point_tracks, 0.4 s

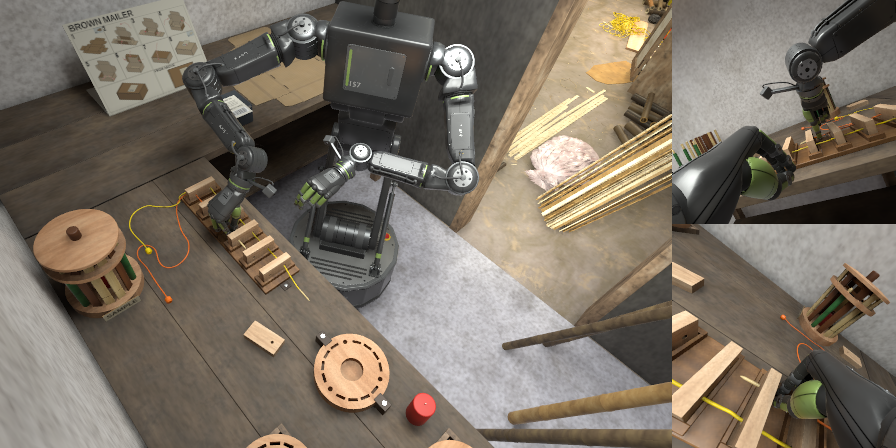R -296 21 1188, -5 66 75, -73 48 -48, 0, tips 15 40 126, 16 54 126, 6 43 72, -10 40 64, -21 39 58. L -102 -59 1228, -63 68 37, 38 -15 91, 0, tips 16 -41 124, 24 -50 125, 6 -50 125, -10 -41 60, -22 -40 55. Base. Camera 1001, 9 -63 -77
0: (223.0, 200.4, 1.098)
1: (232.2, 228.6, 1.193)
2: (226.1, 232.2, 1.183)
3: (0.015, 0.040, 0.126)
4: (0.016, 0.054, 0.126)
5: (0.006, 0.043, 0.072)
6: (-0.010, 0.040, 0.064)
7: (-0.021, 0.039, 0.058)
10: (325.7, 172.3, 1.183)
11: (301.3, 202.1, 1.237)
12: (298.2, 202.8, 1.218)
13: (0.016, -0.041, 0.124)
14: (0.024, -0.050, 0.125)
15: (0.006, -0.050, 0.125)
16: (-0.010, -0.041, 0.060)
17: (-0.022, -0.040, 0.055)
base: (0.000, 0.000, 0.000)

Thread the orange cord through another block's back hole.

0: (224.2, 201.7, 1.096)
1: (233.8, 230.3, 1.190)
2: (227.7, 233.9, 1.181)
3: (0.015, 0.046, 0.124)
4: (0.017, 0.047, 0.125)
5: (0.006, 0.043, 0.073)
13: (0.016, -0.043, 0.122)
14: (0.023, -0.049, 0.125)
15: (0.006, -0.049, 0.124)
17: (-0.021, -0.040, 0.055)
